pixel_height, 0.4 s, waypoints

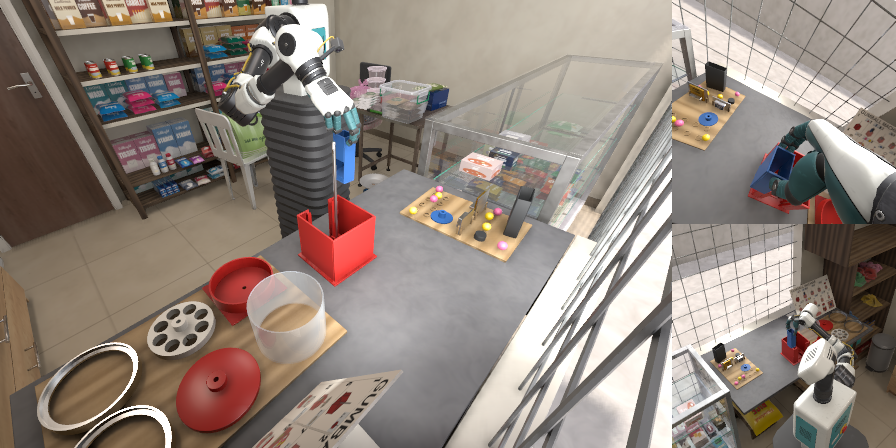R 13 283 718, 14 98 11, 63 0 -78, 39, tips 14 19 124, 23 73 126, 6 73 125, -10 43 56, -22 42 51. Base. Camera 584, -2 61 79, 100 3 0

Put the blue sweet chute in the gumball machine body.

R343135301500500500485t501517496i499491498m500492498r500500500l500500500 B502513477
